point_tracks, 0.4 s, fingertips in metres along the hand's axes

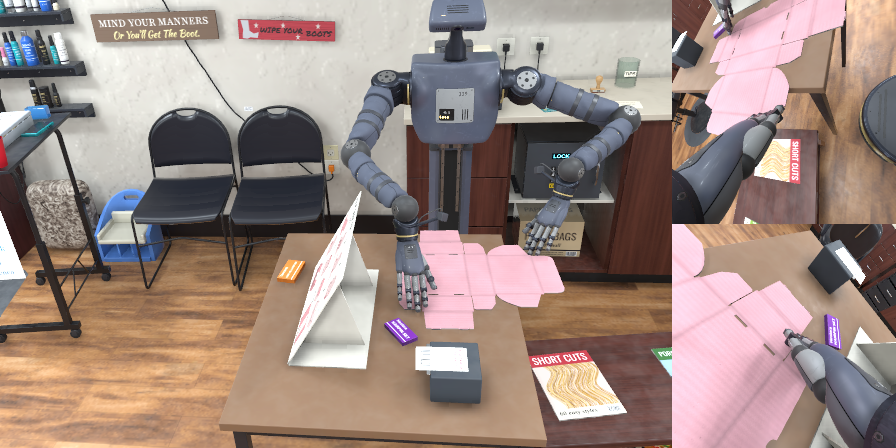R 221 167 1720, 4 71 71, 10 70 -71, 29, tips 55 104 74, 27 142 99, 4 154 102, -18 145 97, -40 121 88. L 662 37 1893, 28 74 61, 74 -57 35, 28, tips 55 -104 74, 26 -140 101, 4 -153 102, -18 -145 97, -39 -122 85. Base. Camera 1828, -6 -87 -49
0: (415.5, 253.6, 1.635)
1: (411.5, 275.4, 1.737)
2: (414.8, 288.8, 1.703)
3 thumb: (0.055, 0.104, 0.074)
4 index: (0.027, 0.142, 0.099)
5 middle: (0.004, 0.154, 0.102)
6 ring: (-0.018, 0.145, 0.097)
7 little: (-0.040, 0.121, 0.088)
10: (545.3, 205.9, 1.820)
11: (552.7, 230.6, 1.902)
12: (543.1, 239.5, 1.885)
13 thumb: (0.055, -0.104, 0.074)
14 index: (0.026, -0.140, 0.101)
15 middle: (0.004, -0.153, 0.102)
16 ring: (-0.018, -0.145, 0.097)
17 little: (-0.039, -0.122, 0.085)
base: (0.000, 0.000, 0.000)

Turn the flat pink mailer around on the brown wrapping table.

0: (412.6, 247.3, 1.665)
1: (407.7, 269.2, 1.767)
2: (411.8, 281.9, 1.734)
4 index: (0.027, 0.144, 0.096)
5 middle: (0.004, 0.153, 0.103)
7 little: (-0.040, 0.123, 0.085)
10: (554.2, 208.8, 1.806)
11: (561.2, 233.5, 1.888)
12: (551.6, 242.5, 1.872)
13 thumb: (0.056, -0.104, 0.074)
14 index: (0.026, -0.143, 0.097)
17 little: (-0.040, -0.123, 0.085)
